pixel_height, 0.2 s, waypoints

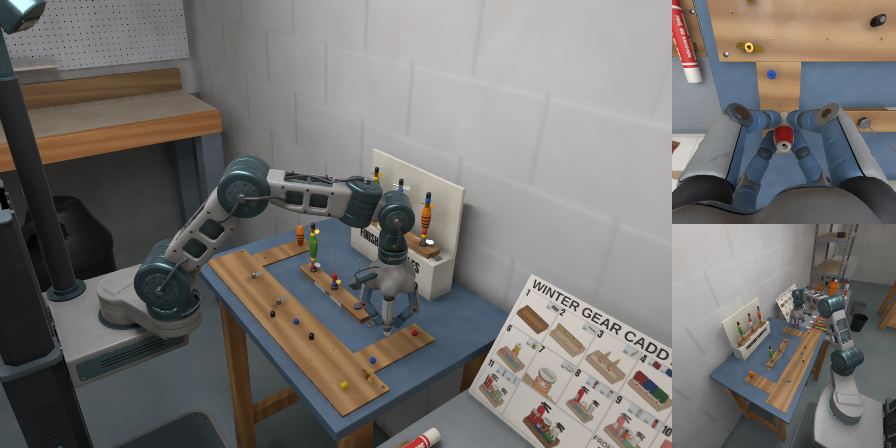R 121 697 860, 1 100 0, 17 0 99, 16, tips 0 -18 157, 18 0 157, 0 17 158, -18 0 157. Base. Camera 784, 0 47 88, 100 -1 0

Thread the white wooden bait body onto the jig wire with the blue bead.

R381295132500500500485t500507497i488500494m500487493r511500494 B500500500
